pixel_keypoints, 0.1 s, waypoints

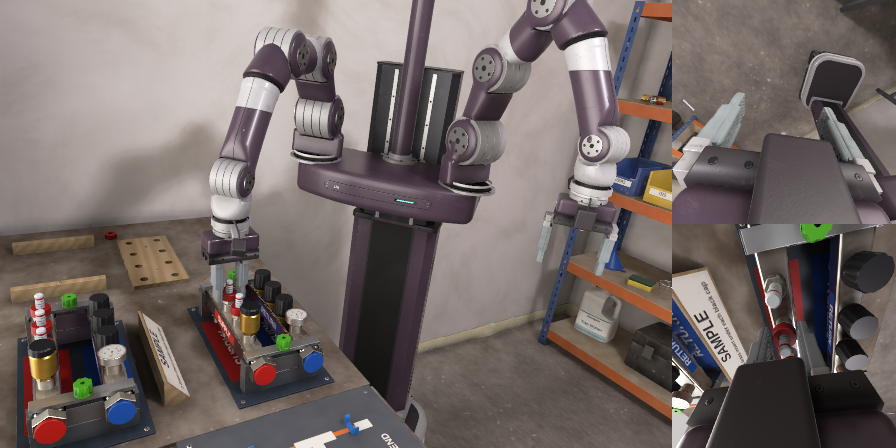R -203 128 972, -10 93 36, 86 -10 50, 34. L 443 70 972, -10 93 36, -93 -22 29, 94. Base. Camera 600, 10 -93 -36

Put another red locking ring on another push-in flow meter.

R395513500377603498407596501 L748465500699543500763564500 B500501500
